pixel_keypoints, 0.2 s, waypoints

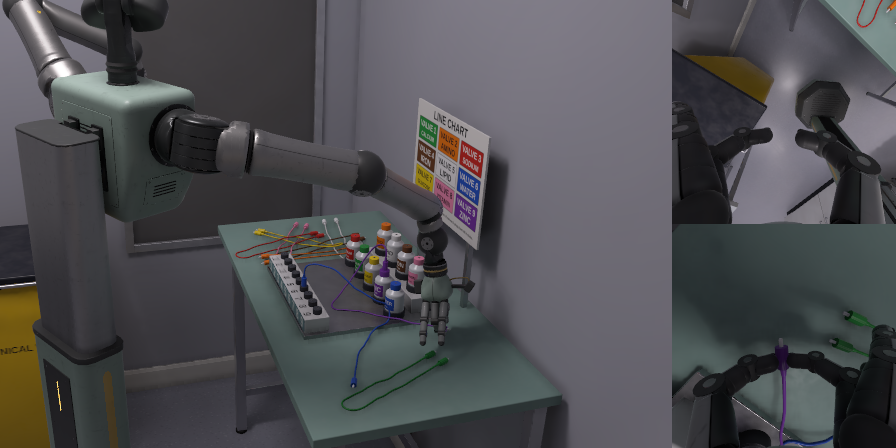R 265 267 1876, 12 97 19, -36 22 -90, 7, tips 0 -14 128, 23 97 134, 0 10 130, -23 95 135. L -581 -204 2193, -3 92 38, 74 28 -61, 23, tips 0 21 129, 23 -100 131, 0 -19 131, -23 -100 131. Base. Camera 993, 3 -92 -39

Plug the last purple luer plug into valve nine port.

R599587500604653498602658501t500507496i500493505m500487493r500494504 L300336500308399499298393501t500500500i500497497m500500500r500497497 B500500500
